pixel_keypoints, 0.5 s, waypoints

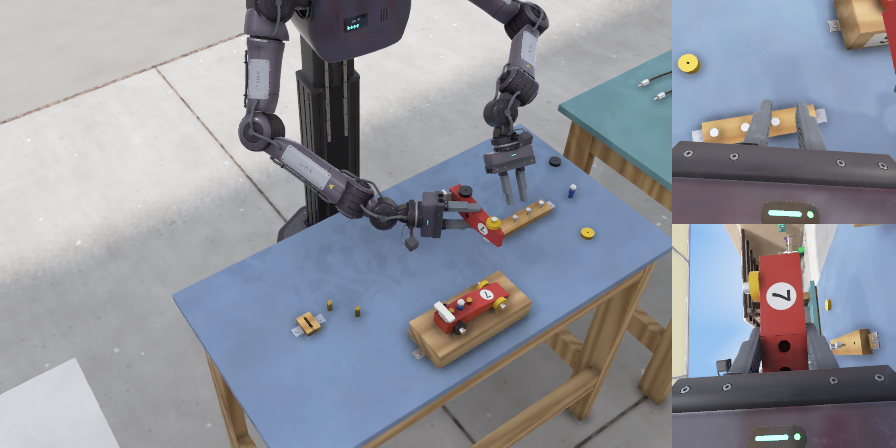R 319 -19 1738, 100 3 -6, 3 68 73, 44. L 436 -62 1813, 22 96 15, -95 25 -21, 26. Base. Camera 1396, -3 -68 -73

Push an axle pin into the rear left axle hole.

R584485500637474502634499498 L669406516670480517687473517 B500500500
